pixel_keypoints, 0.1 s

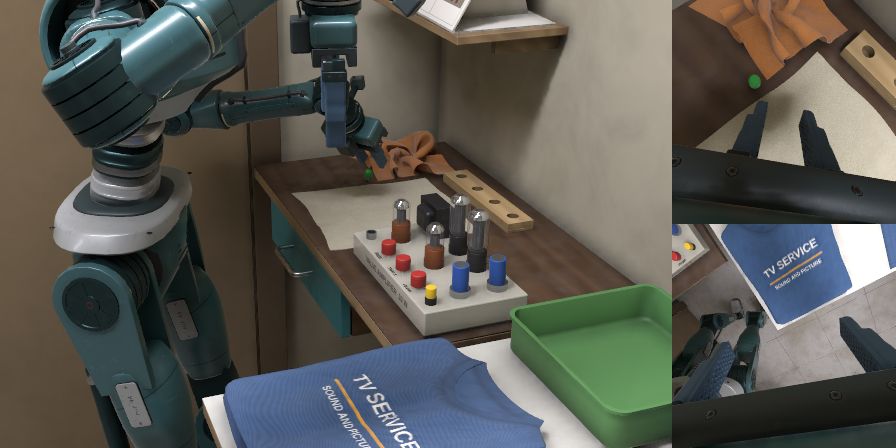R -3 -118 1137, 1 91 42, 5 42 -91, 110. L 69 -126 1970, 37 49 79, 82 23 -53, 34. Base. Camera 1567, -1 -91 -41

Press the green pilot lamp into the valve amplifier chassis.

R495180500 L510341522543396522520388521 B500500500
